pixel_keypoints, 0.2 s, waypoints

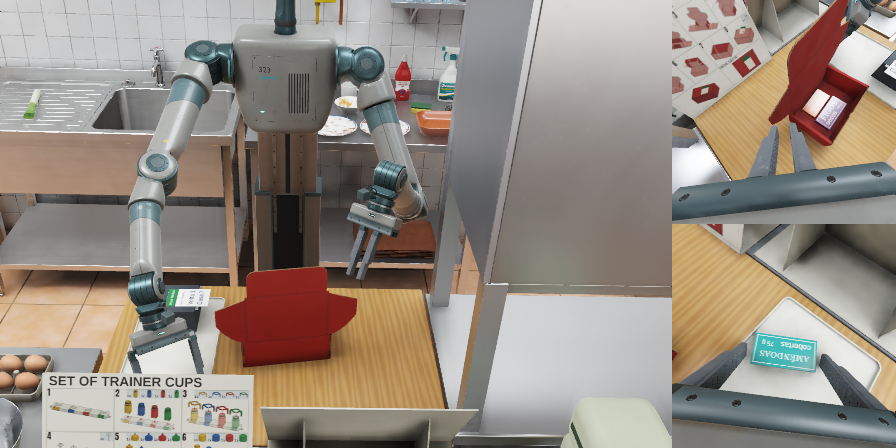R -388 404 1674, 24 96 12, -84 27 -47, 128. L 51 123 1754, -33 94 7, -82 -32 47, 19. Base. Camera 1264, 3 -85 -53

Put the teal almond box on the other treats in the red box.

R326680501368732501310767501 L535505500 B500500500
